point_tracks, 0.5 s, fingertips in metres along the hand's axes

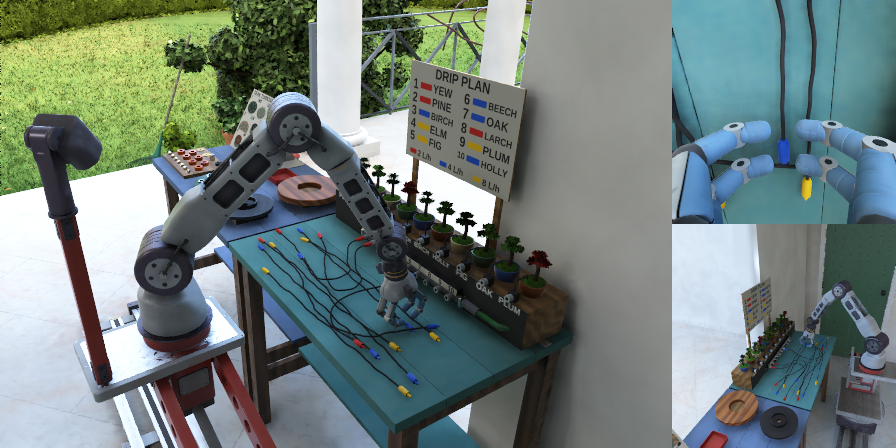R 179 248 1475, 19 82 54, 84 -42 35, 21, tips 18 -19 131, 18 18 131, -18 19 131, -18 -18 131. Base. Camera 915, 0 -89 -46
0: (397.0, 282.2, 1.410)
1: (396.5, 320.7, 1.468)
2: (408.9, 313.3, 1.482)
3 thumb: (0.018, -0.019, 0.131)
4 index: (0.018, 0.018, 0.131)
5 middle: (-0.018, 0.019, 0.131)
6 ring: (-0.018, -0.018, 0.131)
base: (0.000, 0.000, 0.000)

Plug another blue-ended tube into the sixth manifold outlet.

0: (397.9, 289.7, 1.423)
1: (397.1, 327.5, 1.481)
2: (409.4, 320.2, 1.495)
5 middle: (-0.018, 0.019, 0.130)
